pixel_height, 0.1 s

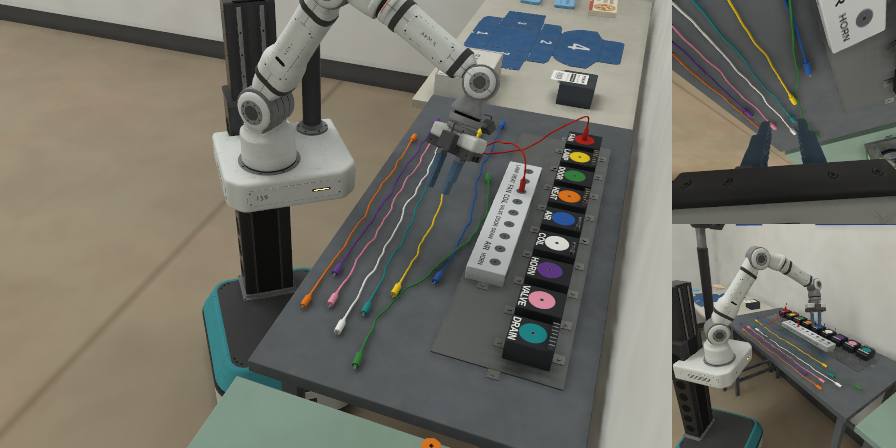R 216 795 1227, -34 88 -32, 69 1 -72, 29. Base. Camera 994, 0 59 81, 100 0 0

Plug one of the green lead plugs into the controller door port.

R424205186490488509500 B500500500
